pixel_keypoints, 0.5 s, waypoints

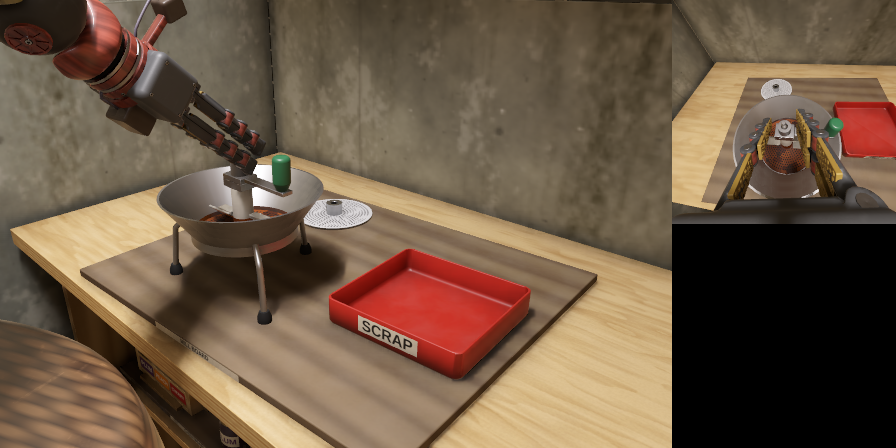R -128 -93 721, 44 32 84, 81 26 -53, 40. Camera 405, -2 -91 -40

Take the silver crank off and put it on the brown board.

R332320508389388497408396518
